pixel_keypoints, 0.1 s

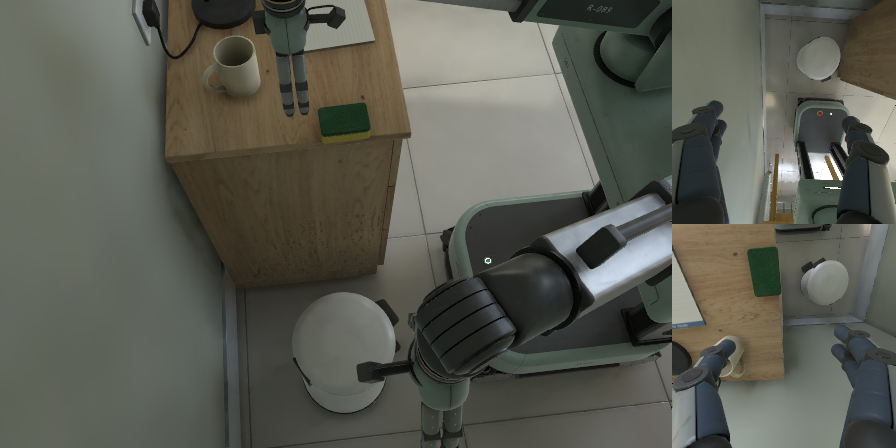R -68 -237 916, 2 43 90, 11 90 -43, 110, tips 0 -64 146, 12 63 147, -12 63 147. L 105 185 673, 2 43 90, -11 -90 43, 126, tips 0 75 145, 12 -74 147, -12 -74 147. Camera 1735, -2 -43 -90

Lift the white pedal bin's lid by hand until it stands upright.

R470208549472247539479330547t500506499i500493499m500493499 L603700500
